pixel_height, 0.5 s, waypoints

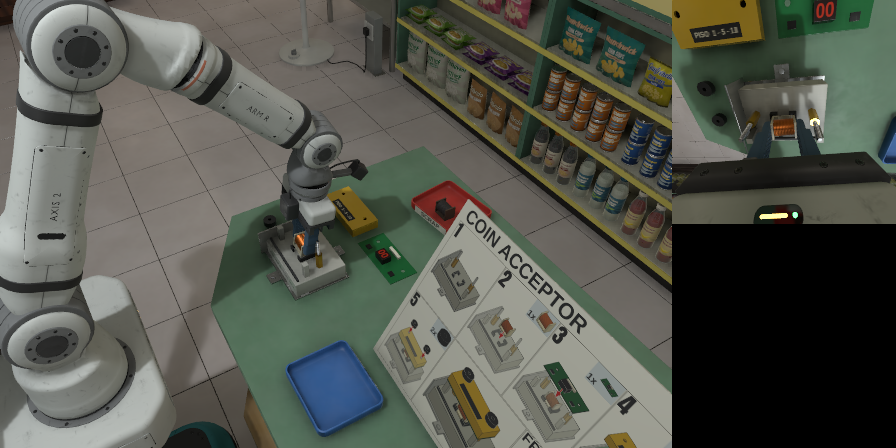R -84 737 731, -14 99 3, 46 9 -88, 33. Base. Camera 807, -3 69 72, 100 4 0

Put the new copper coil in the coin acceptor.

R301241063498500484490 B500500500
